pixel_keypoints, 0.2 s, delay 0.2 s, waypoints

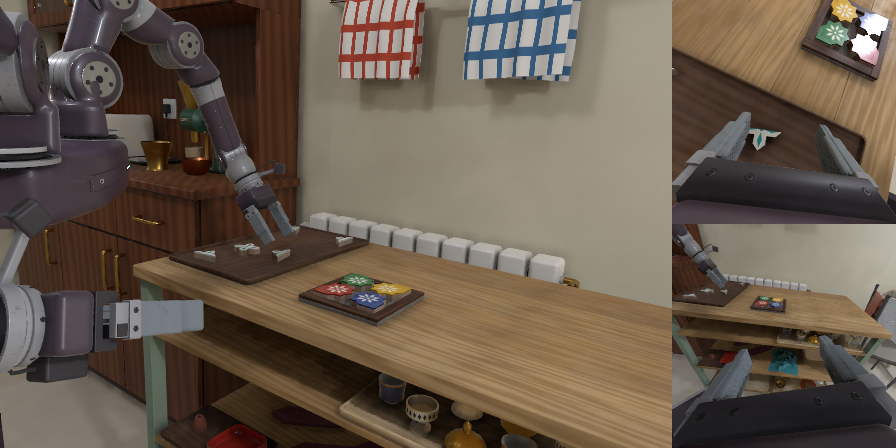R -182 94 504, 54 10 83, 84 -13 -53, 94. L -140 25 1206, 50 87 -1, -36 19 -91, 89. Base. Camera 1120, 4 -97 -22

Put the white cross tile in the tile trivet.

R195648500285640500358634500 L391444547404513552424500549 B500500500
